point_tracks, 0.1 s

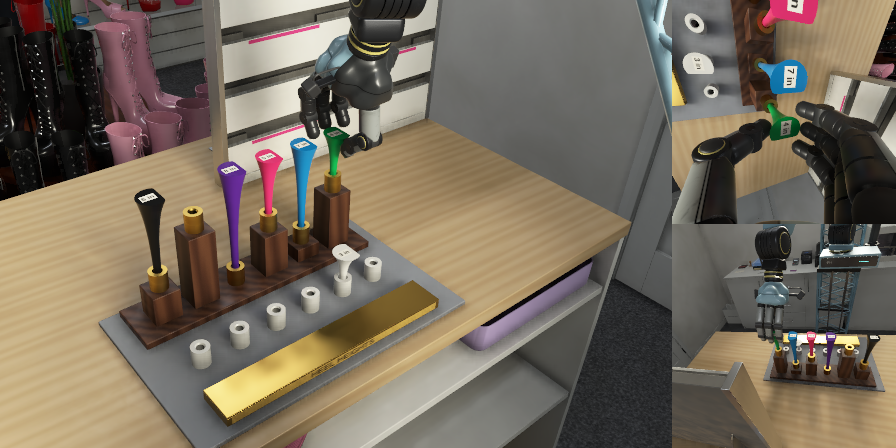R 4 -144 1111, -22 57 80, -57 -73 36, 38, tips 0 -29 176, 30 23 177, 0 33 179, -30 23 177. Camera 736, 3 -82 -57
0: (356.3, 75.4, 1.016)
1: (348.4, 144.2, 1.101)
2: (327.1, 118.7, 1.122)
3: (0.000, -0.029, 0.176)
4: (0.030, 0.023, 0.177)
5: (0.000, 0.033, 0.179)
6: (-0.030, 0.023, 0.177)

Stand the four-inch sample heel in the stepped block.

0: (356.3, 75.4, 1.016)
1: (350.3, 146.3, 1.099)
2: (325.4, 116.6, 1.124)
3: (0.000, -0.035, 0.176)
4: (0.030, 0.031, 0.178)
5: (0.000, 0.038, 0.179)
6: (-0.030, 0.031, 0.178)
